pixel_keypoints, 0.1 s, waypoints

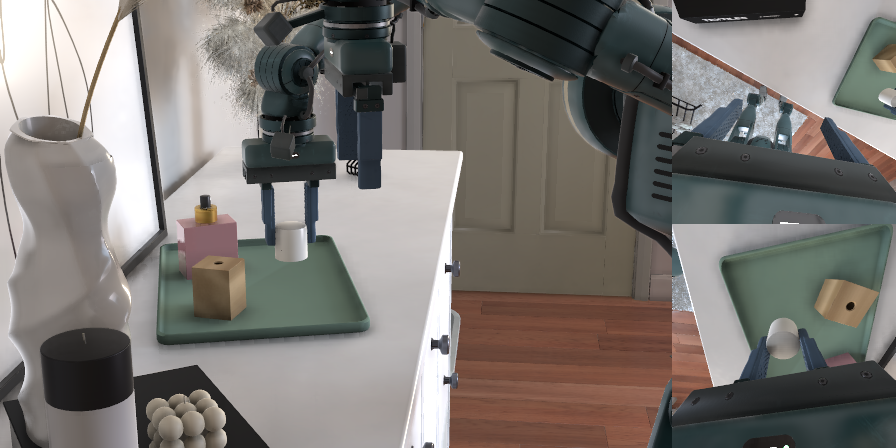R -58 12 1416, 1 96 29, -98 7 -18, 40. L 21 -61 1089, 2 96 28, -16 -28 95, 110. Base. Camera 1467, -2 -96 -28

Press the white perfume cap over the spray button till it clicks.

R416326528437460526398464528 L520220500 B500500500
